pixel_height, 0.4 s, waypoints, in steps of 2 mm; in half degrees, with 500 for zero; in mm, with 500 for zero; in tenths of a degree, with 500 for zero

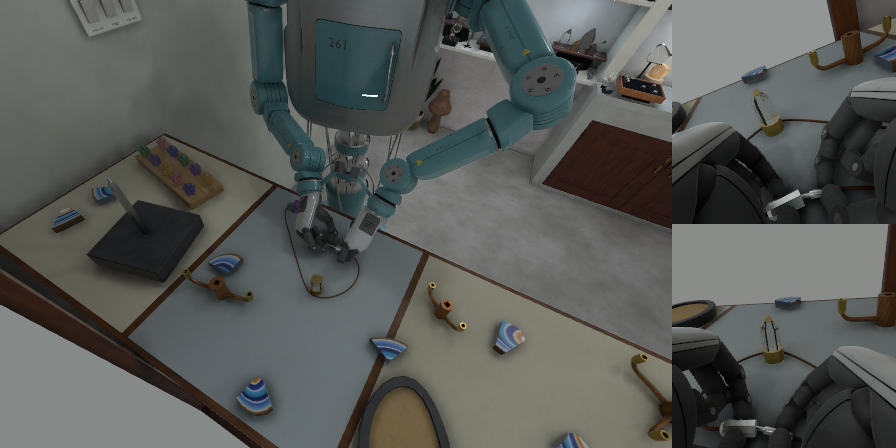R 18 597 413, 59 68 -43, -60 1 -80, 0, tips 18 37 106, 19 53 108, 6 45 63. L 46 599 401, -34 94 7, 31 4 95, 0, tips 18 -35 105, 19 -56 107, 7 -45 63. Base. Camera 1415, 4 77 63, 100 -6 0

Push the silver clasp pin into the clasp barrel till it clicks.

R329247408500500500500t503515492i504483486m500500501 L340253407500507500499t502484491i503516490m500500500 B500500500
